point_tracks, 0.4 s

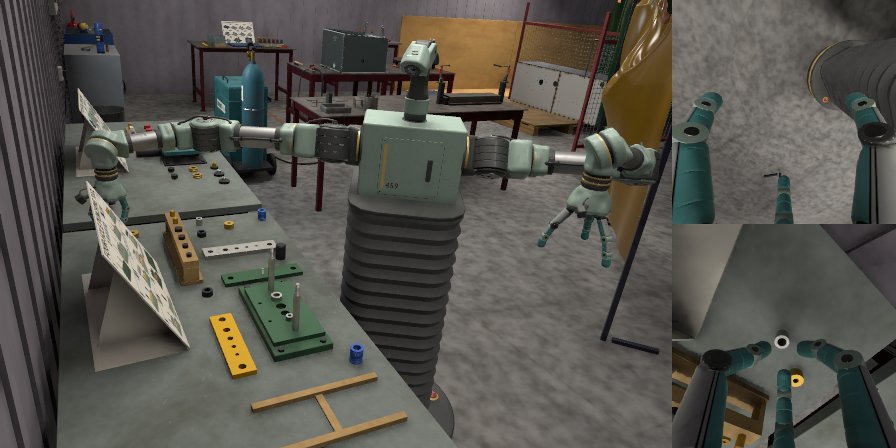R -643 8 1526, -6 91 41, -52 -38 76, 35, tips 0 -25 147, 22 13 147, -22 13 147. L 573 52 1256, -7 91 41, -99 -10 6, 142, tips 0 82 147, 71 -41 147, -71 -41 147. Base. Camera 753, 7 -91 -41
0: (107.0, 186.8, 1.477)
1: (113.7, 229.6, 1.505)
2: (109.9, 222.2, 1.547)
3: (0.000, -0.025, 0.147)
4: (0.022, 0.013, 0.147)
5: (-0.022, 0.013, 0.147)
10: (589.8, 197.8, 1.207)
11: (541.6, 241.2, 1.261)
12: (611.3, 248.3, 1.251)
13: (0.000, 0.082, 0.147)
14: (0.071, -0.041, 0.147)
15: (-0.071, -0.041, 0.147)
base: (0.000, 0.000, 0.000)

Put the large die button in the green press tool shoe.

0: (107.3, 192.8, 1.484)
1: (113.5, 235.3, 1.512)
2: (109.7, 227.8, 1.554)
4: (0.022, 0.012, 0.147)
5: (-0.021, 0.013, 0.147)
10: (589.8, 197.6, 1.207)
11: (541.6, 241.0, 1.262)
12: (611.3, 248.2, 1.252)
